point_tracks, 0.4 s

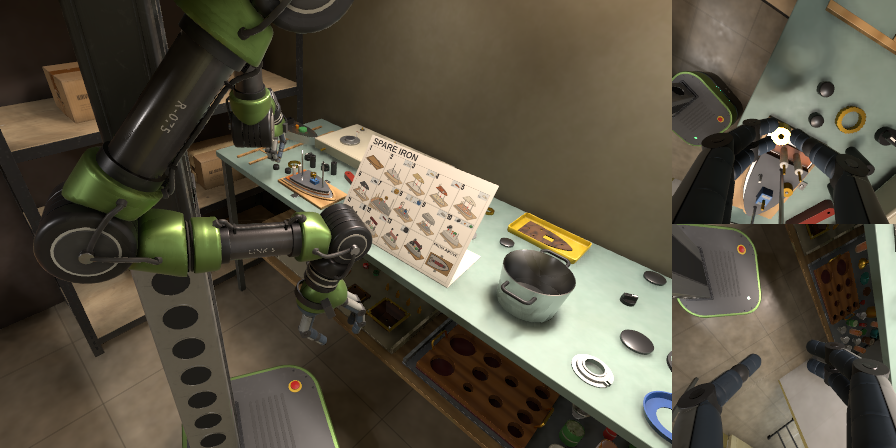R 3 205 782, 25 72 65, 90 -41 11, 49, tips 0 -34 146, 12 32 147, -12 32 147. L -215 -249 1491, -5 81 59, 38 -53 76, 12, tips 0 14 145, 12 -15 146, -12 -16 146. Base. Camera 775, 4 -81 -59
0: (319.6, 291.3, 0.704)
1: (320.2, 337.3, 0.778)
2: (352.7, 321.4, 0.785)
3: (0.000, -0.034, 0.146)
4: (0.012, 0.032, 0.147)
5: (-0.012, 0.032, 0.147)
10: (275.4, 124.2, 1.420)
11: (278.8, 153.5, 1.503)
12: (274.4, 157.0, 1.479)
13: (0.000, 0.014, 0.145)
14: (0.012, -0.015, 0.146)
15: (-0.012, -0.016, 0.146)
base: (0.000, 0.000, 0.000)

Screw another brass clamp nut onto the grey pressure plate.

0: (319.6, 291.4, 0.703)
1: (320.1, 337.3, 0.778)
2: (352.8, 321.4, 0.785)
4: (0.012, 0.033, 0.147)
5: (-0.012, 0.033, 0.147)
10: (291.7, 107.1, 1.339)
11: (293.5, 139.9, 1.416)
12: (290.7, 142.0, 1.401)
13: (0.000, 0.005, 0.142)
14: (0.012, -0.007, 0.143)
15: (-0.012, -0.009, 0.144)
